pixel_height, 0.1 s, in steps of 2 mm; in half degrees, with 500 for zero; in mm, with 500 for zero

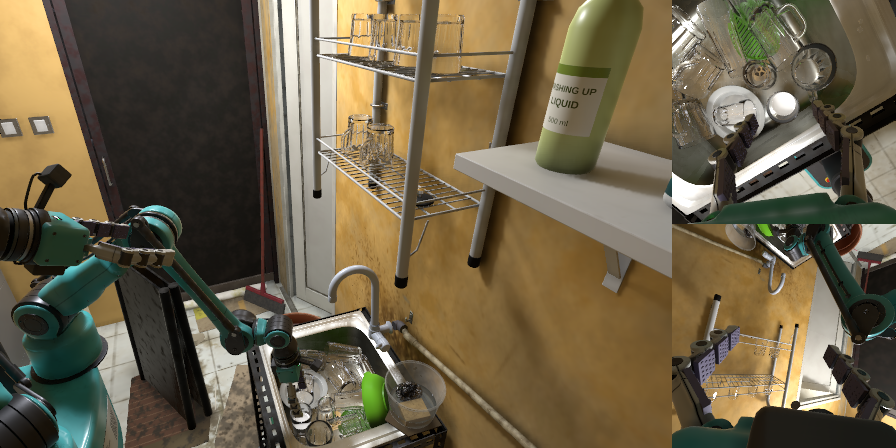R -295 325 530, 51 50 70, -81 -1 59, 116. L -95 963 741, 17 98 0, -4 0 -100, 81. Camera 1792, 0 48 88, 100 -1 0

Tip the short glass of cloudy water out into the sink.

R147243733500500500500 L300401405500500500496
